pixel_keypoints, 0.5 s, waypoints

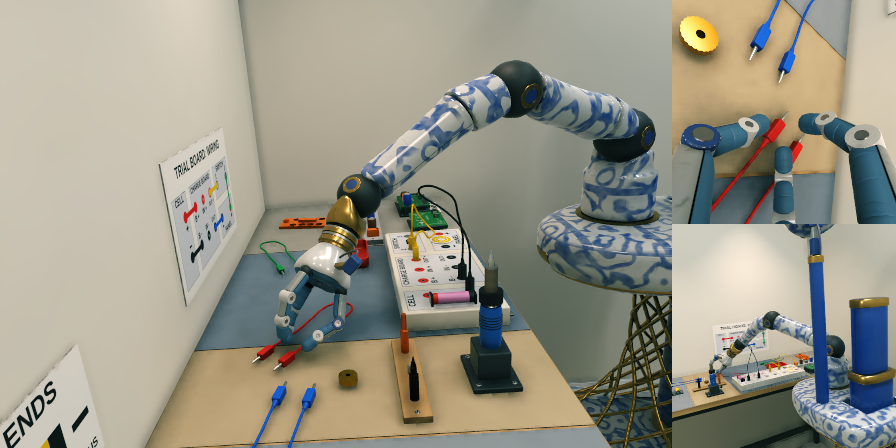R -63 167 773, -40 85 -34, -91 -37 16, 31, tips 0 -23 146, 21 12 147, -20 11 147. Base. Camera 1234, -8 -95 -31

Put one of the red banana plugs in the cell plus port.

R486566500462678502444666498t500511496i487493495m513493494 B500500500
